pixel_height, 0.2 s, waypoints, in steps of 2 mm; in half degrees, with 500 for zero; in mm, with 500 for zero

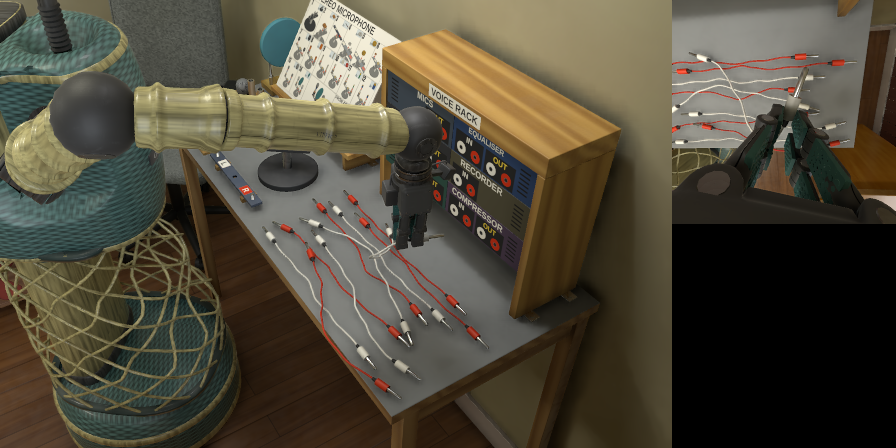R 111 812 925, 0 100 7, 19 7 -98, 14. Camera 1827, -2 65 76, 100 3 0

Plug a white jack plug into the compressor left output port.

R425235495494470499486
